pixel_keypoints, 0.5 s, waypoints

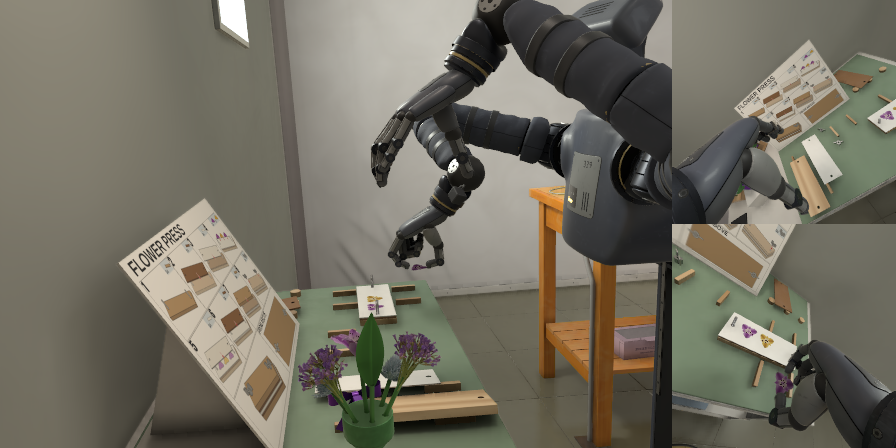R 169 95 1138, 8 97 22, -98 3 21, 20, tips 17 21 106, 17 69 108, 6 43 68, -10 41 61, -21 40 55. L 122 -70 752, 8 97 21, 100 -7 -5, 96, tips 15 12 123, 21 -106 124, 4 -106 125, -13 -107 122, -28 -104 102. Base. Camera 423, -8 -97 -21

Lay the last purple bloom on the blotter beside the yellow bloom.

R566486504577567512562571495t500501499i501498498m500500500r500500500l500500500 L583289500629418500545427500 B500500500
